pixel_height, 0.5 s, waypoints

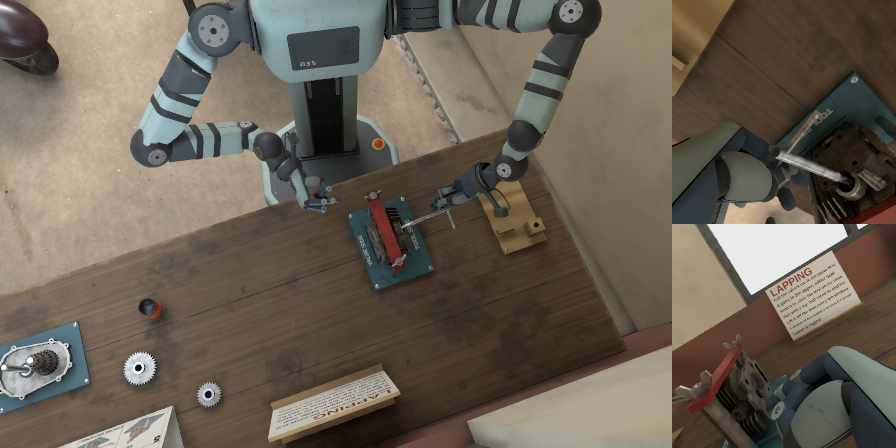R -28 1234 457, 97 17 -16, -16 1 -99, 0, tips 17 37 67, 15 40 104, 5 37 62, -8 34 55. L 189 1205 428, -91 28 -30, -19 -94 -28, 0, tips 12 -52 97, 18 -35 102, 3 -24 94, -9 -37 46. Base. Camera 1335, -2 95 31, 100 2 0

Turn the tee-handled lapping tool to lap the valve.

R335198101500500500500t500500500i500499500m500500500r500500500 L435209139619462539500t506481485i496514492m500500500r500501500 B500500500
